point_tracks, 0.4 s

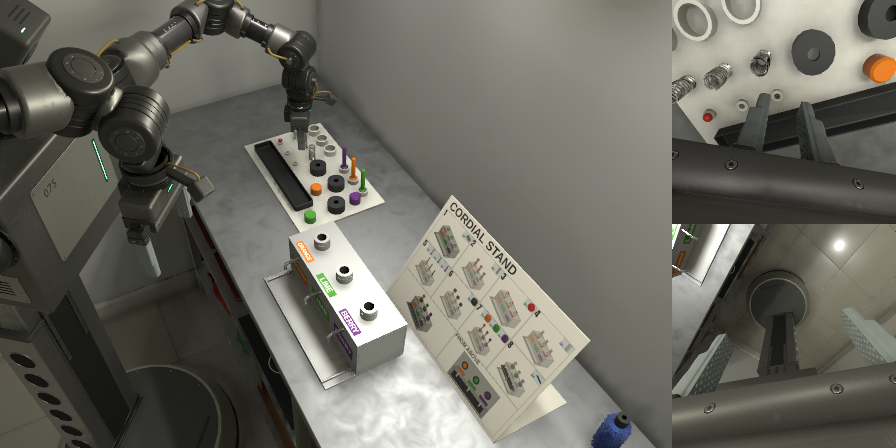R -248 21 898, 0 69 72, -21 70 -68, 110. L -96 -234 1719, 0 70 72, -5 71 -70, 28. Base. Camera 1171, 0 -69 -72
0: (150.0, 176.5, 0.811)
1: (184.5, 207.1, 0.942)
2: (149.3, 270.2, 0.853)
10: (299.6, 105.3, 1.634)
11: (300.6, 145.9, 1.703)
12: (302.1, 135.5, 1.736)
base: (0.000, 0.000, 0.000)

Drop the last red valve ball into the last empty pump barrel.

0: (149.9, 176.7, 0.811)
1: (184.4, 207.3, 0.941)
2: (149.2, 270.5, 0.853)
10: (280.0, 95.0, 1.710)
11: (282.6, 134.2, 1.779)
12: (282.6, 124.3, 1.813)
